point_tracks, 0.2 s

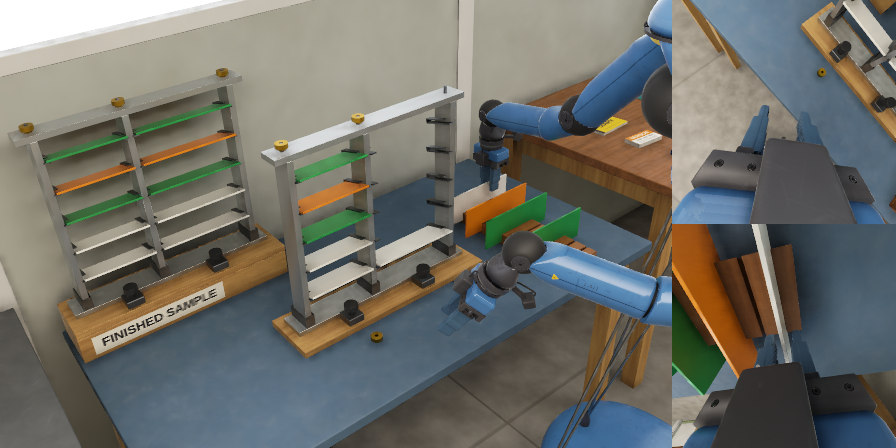R 451 -117 2012, 8 85 52, -57 -39 72, 24. L 219 185 1333, -48 61 63, 27 -58 77, 42. Base. Camera 1074, -7 -85 -52
0: (490.2, 146.0, 1.950)
1: (494.2, 185.8, 1.997)
2: (483.1, 180.5, 2.028)
10: (486.0, 284.0, 1.257)
11: (449.8, 307.3, 1.357)
12: (445.1, 329.2, 1.309)
base: (0.000, 0.000, 0.000)

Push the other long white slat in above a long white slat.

0: (490.2, 146.2, 1.950)
1: (491.0, 184.5, 2.006)
2: (486.0, 182.1, 2.020)
10: (486.1, 284.0, 1.257)
11: (449.9, 307.3, 1.356)
12: (445.2, 329.2, 1.309)
